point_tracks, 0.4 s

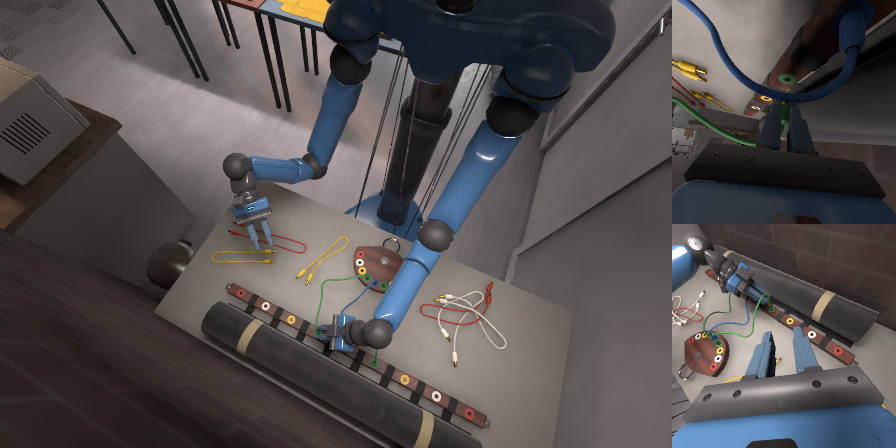R -206 54 873, 28 94 19, -94 31 -13, 27. L -48 332 934, -69 23 68, -11 90 -42, 14. Base. Camera 1080, -1 -43 -90
0: (249.0, 201.9, 0.851)
1: (271.0, 239.4, 0.877)
2: (254.9, 244.7, 0.870)
10: (347.8, 332.1, 0.853)
11: (318.7, 337.7, 0.927)
12: (320.1, 325.9, 0.942)
base: (0.000, 0.000, 0.000)

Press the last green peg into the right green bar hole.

0: (249.2, 201.8, 0.851)
1: (271.2, 239.3, 0.876)
2: (255.0, 244.5, 0.870)
10: (347.9, 332.4, 0.871)
11: (319.7, 335.6, 0.949)
12: (320.5, 328.8, 0.957)
